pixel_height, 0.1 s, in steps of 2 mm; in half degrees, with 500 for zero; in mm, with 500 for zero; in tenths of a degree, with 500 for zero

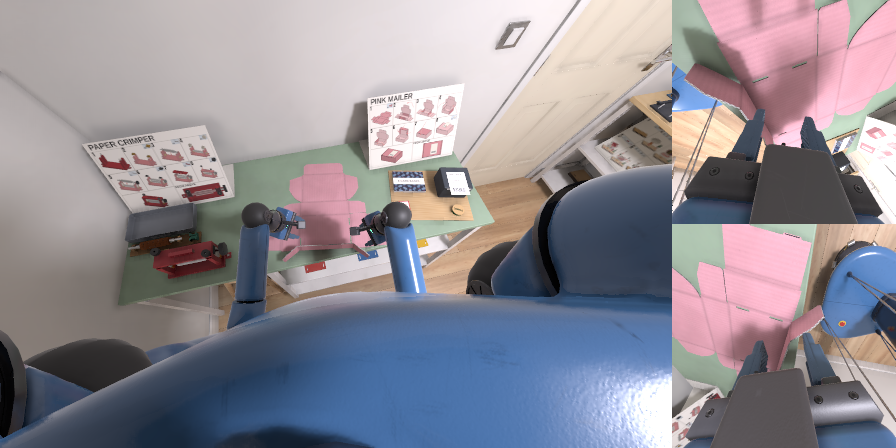R 104 740 311, -23 96 16, 42 25 -87, 50. L -139 746 342, 33 91 26, 32 -37 87, 51. Base. Camera 1668, 0 90 43, 100 0 0

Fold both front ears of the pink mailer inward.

R368239460492543496500 L288235461486456505500
